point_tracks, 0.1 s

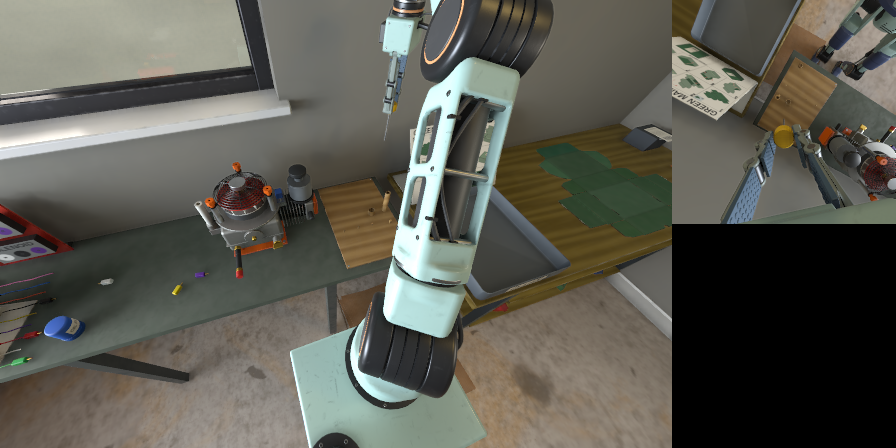R 149 -329 647, 0 61 79, -45 71 -54, 31. Base. Camera 1538, 0 -61 -79
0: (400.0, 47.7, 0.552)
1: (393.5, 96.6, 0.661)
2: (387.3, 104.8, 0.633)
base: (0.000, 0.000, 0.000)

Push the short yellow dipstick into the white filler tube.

0: (399.8, 47.7, 0.552)
1: (391.6, 99.1, 0.652)
2: (389.1, 102.3, 0.642)
base: (0.001, 0.010, 0.000)
